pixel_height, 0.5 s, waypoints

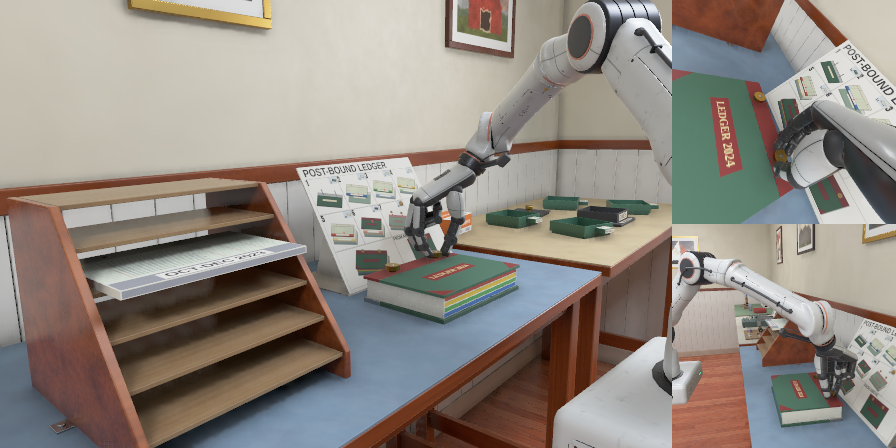R 221 275 1164, 0 100 0, -100 0 2, 17, tips 18 47 176, 34 85 178, 8 86 177, -14 58 83, -30 58 75. Base. Camera 351, 0 18 98, 100 2 0

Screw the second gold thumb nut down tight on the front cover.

R435248075501531500485t510534487i496485495m500486493r499503496l500501497 B500500500
